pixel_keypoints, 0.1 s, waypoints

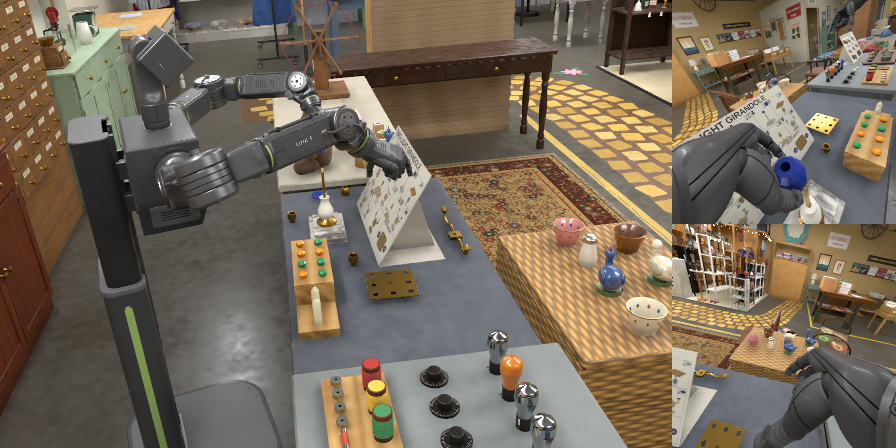R 118 -112 1422, 11 55 83, 99 -1 -12, 53, tips 12 -5 104, 12 84 105, 5 37 62, -8 34 55, -18 33 50. L -49 -238 1939, -14 99 5, -91 -15 40, 25, tips 11 -13 104, 12 -65 105, 5 -38 53, -9 -36 47, -18 -35 43. Base. Camera 961, -7 -89 -46

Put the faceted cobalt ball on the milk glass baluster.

R550370500535423500571422500t499499500i499499500m500500499l500501499 L489339498480397496488399499t503477495i503523494m500500500r500500500l500500500 B500500500
